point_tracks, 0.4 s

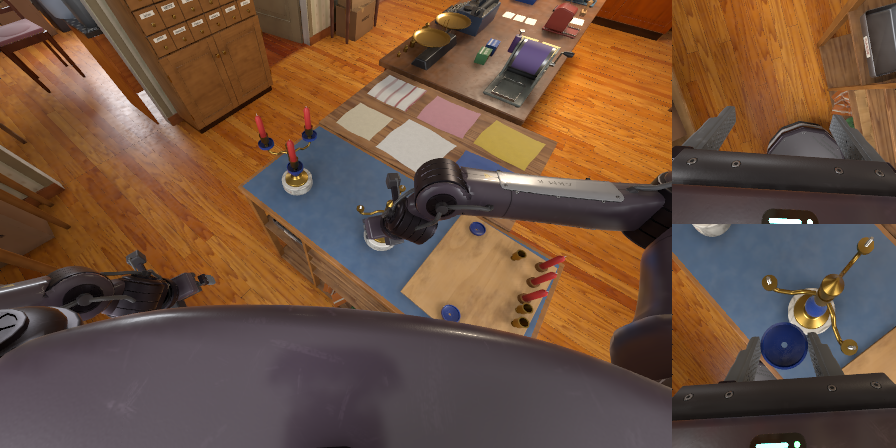R 110 4 623, -10 4 99, 97 -20 11, 53. L -377 174 613, -16 23 96, 86 -44 25, 110. Base. Camera 1543, 0 -48 -87
0: (393.5, 222.5, 0.504)
1: (364.1, 227.6, 0.619)
2: (391.1, 221.8, 0.627)
10: (161.8, 293.8, 0.498)
11: (212.0, 278.6, 0.629)
12: (160.1, 304.8, 0.597)
base: (0.000, 0.000, 0.000)

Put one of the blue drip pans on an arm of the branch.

0: (374.5, 184.4, 0.533)
1: (349.9, 200.2, 0.646)
2: (373.8, 193.5, 0.657)
10: (161.9, 293.7, 0.498)
11: (212.0, 278.5, 0.630)
12: (160.1, 304.7, 0.597)
